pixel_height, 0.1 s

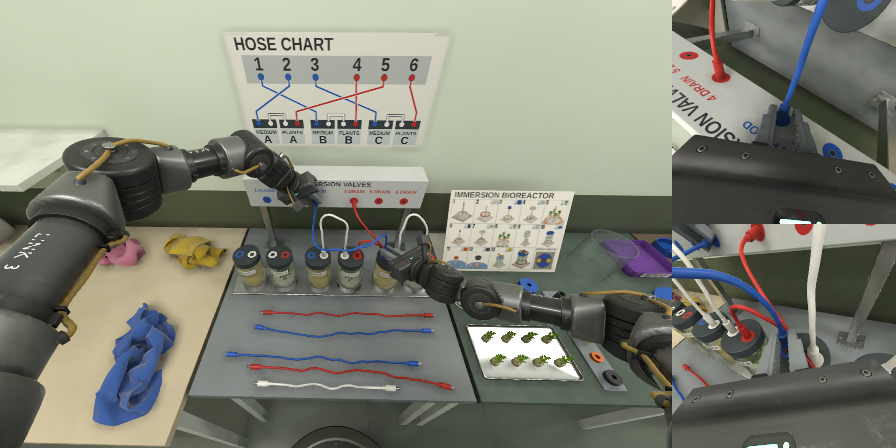R 156 594 485, -49 38 79, 85 0 53, 12. L -68 502 611, 44 81 38, -88 47 1, 21. Base. Head 0 45. Camera 783, 0 70 71, 100 0 0

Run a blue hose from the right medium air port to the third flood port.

R385252178499500500488 L315201275500499500501 B500500500
